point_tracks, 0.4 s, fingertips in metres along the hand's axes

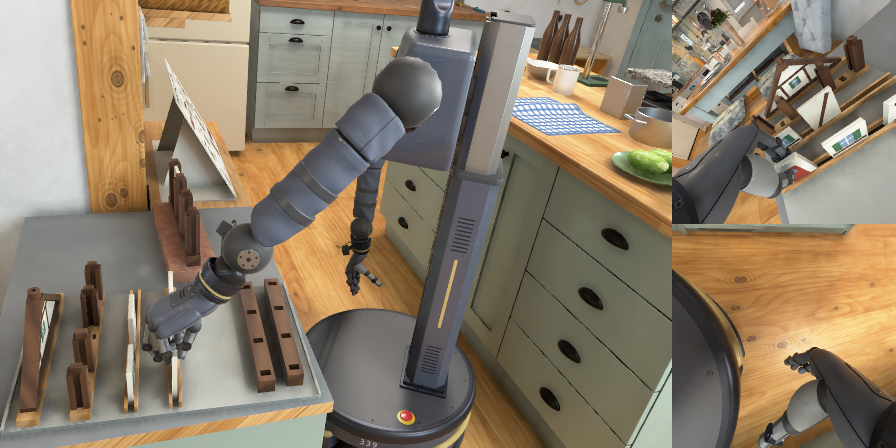R 102 217 1974, 51 85 12, -68 31 67, 96, tips 15 -12 123, 21 106 124, 4 106 125, -13 107 122, -28 104 102. L -253 200 904, -12 87 48, 96 -3 29, 4, tips 15 -37 124, 24 -55 126, 7 -56 125, -10 -41 62, -21 -40 56. Base. Camera 1413, 12 -87 -48
0: (347.4, 257.0, 1.959)
1: (377.5, 282.8, 1.935)
2: (353.1, 290.7, 2.013)
3 thumb: (0.015, -0.012, 0.123)
4 index: (0.021, 0.106, 0.124)
5 middle: (0.004, 0.106, 0.125)
6 ring: (-0.013, 0.107, 0.122)
7 little: (-0.028, 0.104, 0.102)
10: (171.7, 288.7, 0.846)
11: (180.9, 350.5, 0.907)
12: (165.2, 351.9, 0.900)
13 thumb: (0.015, -0.037, 0.124)
14 index: (0.024, -0.055, 0.126)
15 middle: (0.007, -0.056, 0.125)
16 ring: (-0.010, -0.041, 0.062)
17 little: (-0.021, -0.040, 0.056)
base: (0.000, 0.000, 0.000)

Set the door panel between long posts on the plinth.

0: (347.4, 257.0, 1.959)
1: (377.5, 282.8, 1.935)
2: (353.2, 290.7, 2.013)
10: (171.5, 282.5, 0.840)
11: (179.6, 345.2, 0.901)
12: (166.2, 346.4, 0.895)
13 thumb: (0.016, -0.049, 0.120)
14 index: (0.023, -0.049, 0.124)
15 middle: (0.006, -0.052, 0.123)
16 ring: (-0.010, -0.041, 0.058)
17 little: (-0.021, -0.040, 0.053)
